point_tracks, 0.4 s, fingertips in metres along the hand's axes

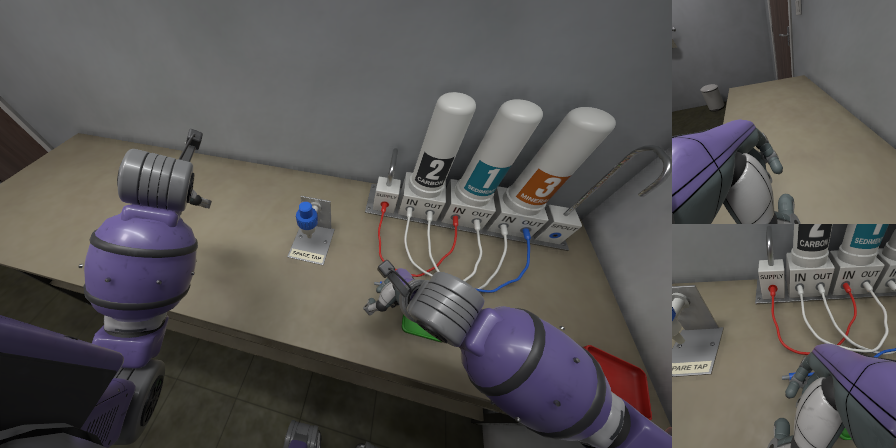R 76 154 530, -56 51 65, 53 -38 76, 15, tips 17 26 106, 17 68 107, 7 43 74, -10 40 66. L -299 -44 533, 13 20 97, 97 15 -16, 15, tips 17 -26 106, 17 -68 108, 6 -44 75, -10 -40 66. Base. Head 14 52. Camera 589, 0 -61 -79
0: (415.9, 275.4, 0.452)
1: (368.1, 302.3, 0.517)
2: (375.2, 292.2, 0.544)
3 thumb: (0.017, 0.026, 0.106)
4 index: (0.017, 0.068, 0.107)
5 middle: (0.007, 0.043, 0.074)
6 ring: (-0.010, 0.040, 0.066)
10: (142.7, 180.9, 0.417)
11: (199.6, 203.0, 0.530)
12: (184.8, 200.7, 0.536)
13 thumb: (0.017, -0.026, 0.106)
14 index: (0.017, -0.068, 0.108)
15 middle: (0.006, -0.044, 0.075)
16 ring: (-0.010, -0.040, 0.066)
base: (0.000, 0.000, 0.000)
head: (0.243, 0.909)

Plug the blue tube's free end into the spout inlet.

0: (426.9, 266.1, 0.469)
1: (386.2, 295.8, 0.542)
2: (390.1, 283.2, 0.567)
5 middle: (0.007, 0.043, 0.073)
10: (142.5, 180.8, 0.417)
11: (199.5, 202.9, 0.530)
12: (184.7, 200.6, 0.536)
head: (0.241, 0.906)
